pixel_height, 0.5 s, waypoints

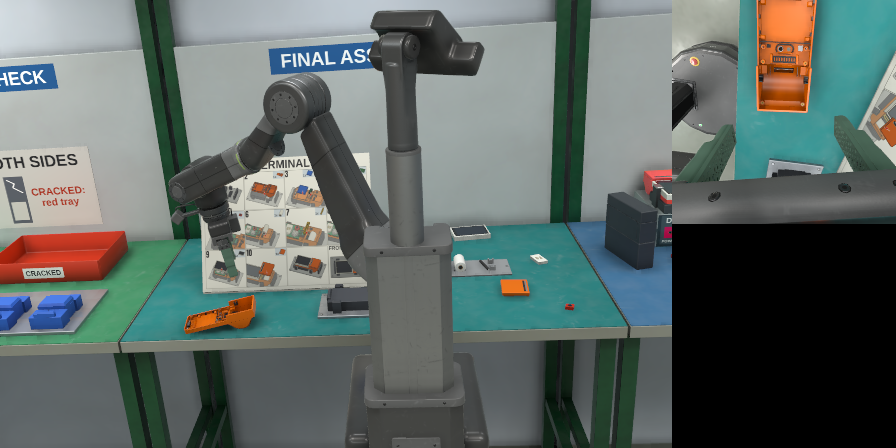R -298 683 1576, 16 99 1, -18 2 98, 92. Base. Camera 840, -3 36 93, 100 7 0

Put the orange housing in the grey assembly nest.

R216286100502514499500 B500500500
